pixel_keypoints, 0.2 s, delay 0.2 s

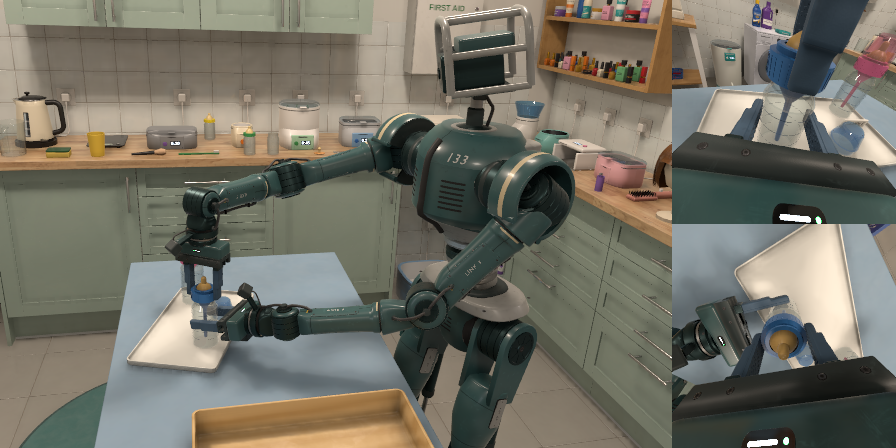R -295 149 1372, -5 94 35, -94 -15 29, 56. L -300 212 1397, -93 0 37, 35 -32 88, 57. Base. Camera 774, 4 -93 -35

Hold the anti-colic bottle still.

R366526501370611486366590515 L414642500376627498360648502
